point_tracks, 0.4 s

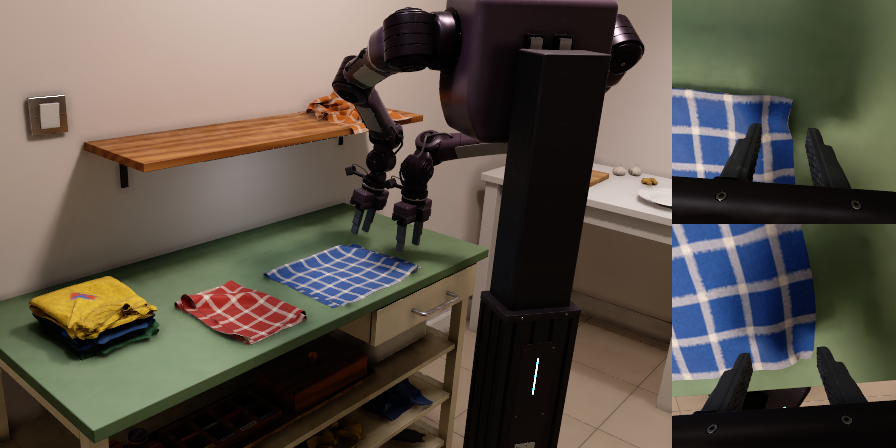R 193 52 1816, -7 93 37, 68 -23 70, 59. L 70 12 1945, -26 90 36, 65 -11 75, 40. Base. Camera 1492, 4 -94 -33
0: (412.5, 200.3, 1.772)
1: (398.2, 246.1, 1.789)
2: (416.0, 238.9, 1.844)
10: (371.3, 188.9, 1.902)
11: (366.1, 226.1, 1.967)
12: (353.0, 228.5, 1.922)
base: (0.000, 0.000, 0.000)

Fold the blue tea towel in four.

0: (412.4, 202.6, 1.745)
1: (398.3, 248.8, 1.765)
2: (415.7, 241.3, 1.817)
10: (365.9, 187.7, 1.875)
11: (363.1, 224.2, 1.947)
12: (348.6, 228.1, 1.901)
